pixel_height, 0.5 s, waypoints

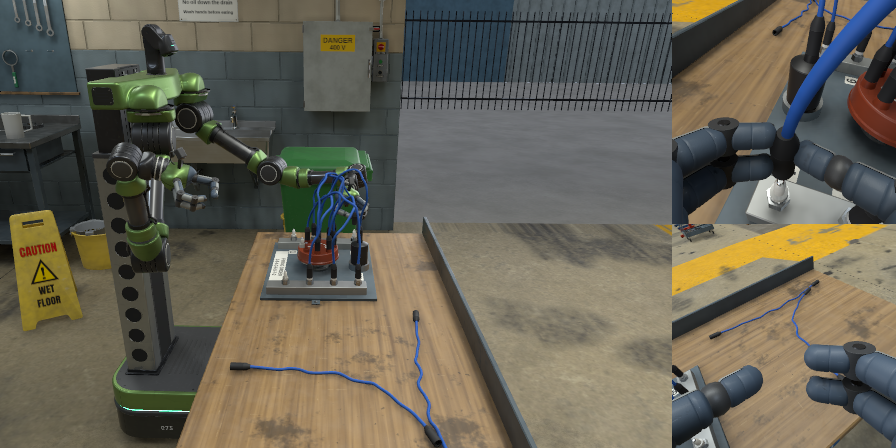R -300 397 1164, 79 40 -46, -53 8 -85, 26, tips 0 -22 129, 12 21 130, -12 21 131. L 74 625 1663, 24 41 -88, -96 1 -26, 10, tips 0 14 129, 12 -13 129, -12 -14 130. Base. Camera 750, 0 36 93, 100 -1 0

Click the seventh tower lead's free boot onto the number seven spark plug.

R210200353500500500501t500500500i500500499m500500500 L354221109509500499490t500483491i500517488m500521482 B500500500
